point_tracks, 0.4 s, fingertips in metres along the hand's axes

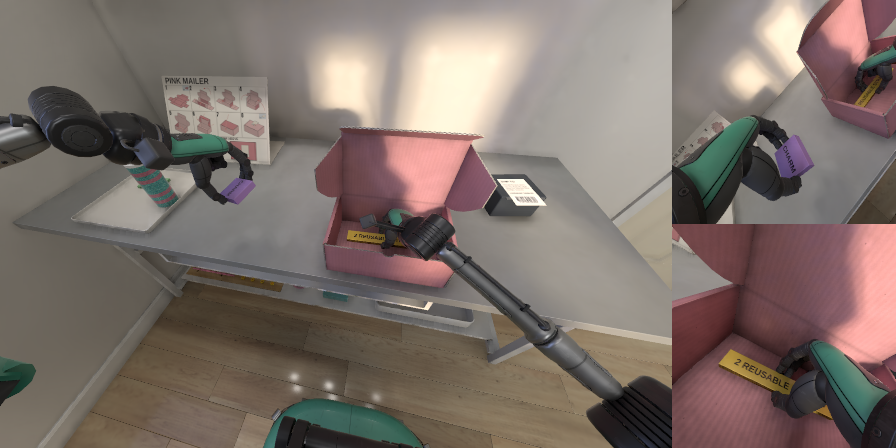R 129 37 594, -17 53 83, 19 -81 56, 25, tips 15 26 124, 24 66 125, 6 67 124, -10 43 56, -22 42 51. L -205 -76 449, 11 56 82, -52 74 -43, 49, tips 16 -13 124, 24 -78 125, 7 -77 125, -10 -43 56, -22 -42 51. Base. Head 10 38. Camera 1263, -3 -68 -73
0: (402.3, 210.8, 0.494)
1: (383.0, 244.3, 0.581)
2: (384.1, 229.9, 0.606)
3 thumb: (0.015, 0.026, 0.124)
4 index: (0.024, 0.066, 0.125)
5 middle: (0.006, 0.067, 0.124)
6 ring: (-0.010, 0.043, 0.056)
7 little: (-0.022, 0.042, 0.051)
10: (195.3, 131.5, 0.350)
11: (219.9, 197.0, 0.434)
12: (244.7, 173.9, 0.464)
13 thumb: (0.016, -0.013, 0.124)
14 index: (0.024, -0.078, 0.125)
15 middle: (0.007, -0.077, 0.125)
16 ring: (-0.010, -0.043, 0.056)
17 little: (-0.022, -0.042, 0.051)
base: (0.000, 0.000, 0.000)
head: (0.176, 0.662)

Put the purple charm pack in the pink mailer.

0: (402.5, 212.0, 0.496)
1: (383.1, 246.1, 0.581)
2: (384.4, 230.0, 0.609)
3 thumb: (0.015, 0.023, 0.124)
4 index: (0.024, 0.069, 0.125)
5 middle: (0.006, 0.070, 0.124)
6 ring: (-0.010, 0.043, 0.055)
10: (195.4, 131.5, 0.350)
11: (222.7, 194.5, 0.437)
12: (242.3, 176.2, 0.461)
13 thumb: (0.016, -0.028, 0.122)
14 index: (0.023, -0.070, 0.124)
15 middle: (0.006, -0.069, 0.123)
17 little: (-0.021, -0.042, 0.051)
